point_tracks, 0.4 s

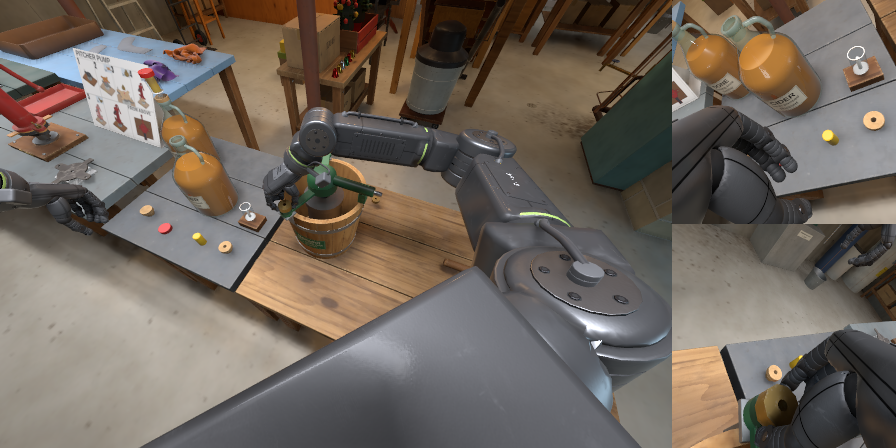R -124 -42 536, 0 56 83, -98 17 -12, 15, tips 12 19 105, 14 56 105, 5 38 58, -9 35 52, -18 34 47. L -491 0 454, 3 73 68, 1 68 -73, 23, tips 13 -21 105, 18 -56 106, 4 -57 106, -11 -57 103, -23 -59 92. Base. Camera 691, 0 -56 -83
0: (271.7, 166.6, 0.436)
1: (290.6, 204.2, 0.538)
2: (275.8, 206.5, 0.534)
3: (0.012, 0.019, 0.105)
4: (0.014, 0.056, 0.105)
5: (0.005, 0.038, 0.058)
6: (-0.009, 0.035, 0.052)
7: (-0.018, 0.034, 0.047)
10: (37.9, 169.9, 0.373)
11: (84.3, 230.2, 0.439)
12: (100.8, 215.9, 0.470)
13: (0.013, -0.021, 0.105)
14: (0.018, -0.056, 0.106)
15: (0.004, -0.057, 0.106)
16: (-0.011, -0.057, 0.103)
17: (-0.023, -0.059, 0.092)
base: (0.000, 0.000, 0.000)

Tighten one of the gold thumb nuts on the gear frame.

0: (271.5, 166.3, 0.435)
1: (291.9, 203.8, 0.536)
2: (274.4, 206.5, 0.531)
3: (0.003, 0.015, 0.105)
4: (0.021, 0.059, 0.106)
5: (0.005, 0.038, 0.057)
10: (37.7, 170.0, 0.372)
11: (84.1, 230.3, 0.438)
12: (100.7, 216.0, 0.470)
13: (0.013, -0.022, 0.105)
15: (0.003, -0.057, 0.106)
16: (-0.011, -0.058, 0.103)
17: (-0.024, -0.058, 0.092)
